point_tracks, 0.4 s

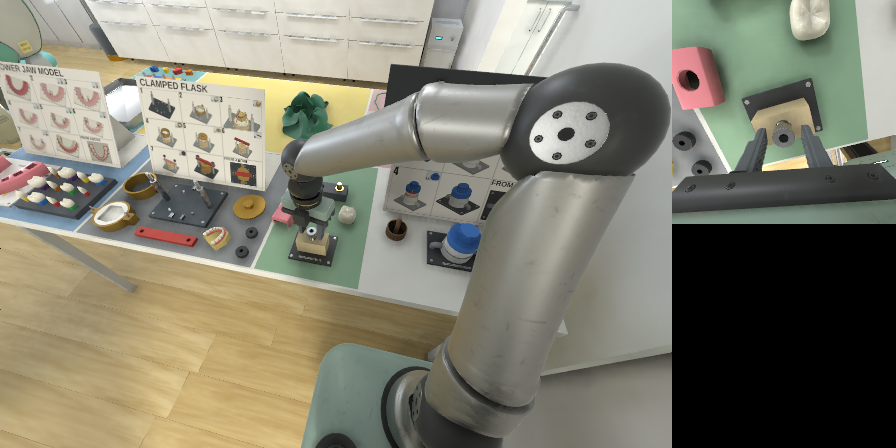R -62 18 639, 0 60 80, 92 32 -24, 42. Camera 605, 0 -60 -80
0: (306.5, 198.1, 0.543)
1: (299.9, 226.3, 0.646)
2: (321.6, 234.2, 0.631)

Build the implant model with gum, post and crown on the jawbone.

0: (306.4, 198.1, 0.543)
1: (304.9, 228.2, 0.642)
2: (316.4, 232.4, 0.635)
